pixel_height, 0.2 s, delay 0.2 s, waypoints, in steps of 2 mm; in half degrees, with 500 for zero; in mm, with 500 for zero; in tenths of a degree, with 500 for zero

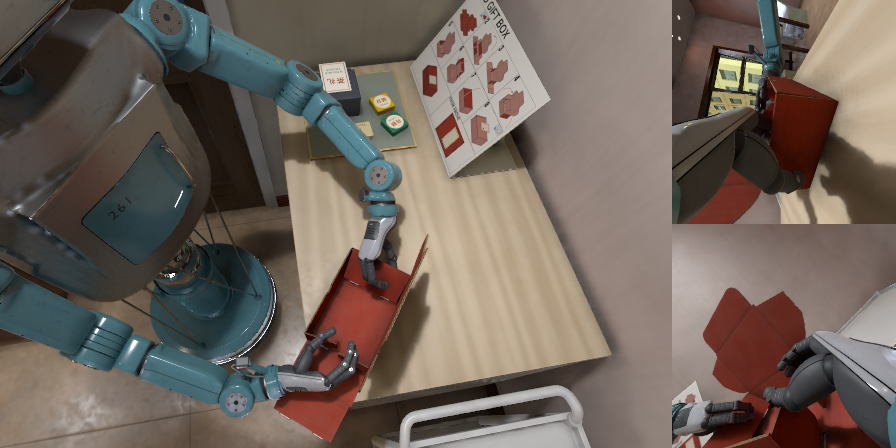R 12 805 145, 60 -2 80, 79 -16 -59, 32, tips 20 26 124, 21 73 125, 4 73 125. L 117 840 295, 43 76 -48, 58 17 79, 42, tips 15 -17 124, 21 -78 125, 4 -70 126. Base. Camera 1704, 0 89 45, 100 -1 0

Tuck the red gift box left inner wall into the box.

R338339449500499500506t495494500i500499500m500500500 L387271429501497492459t502468492i500524495m500516495 B500500500
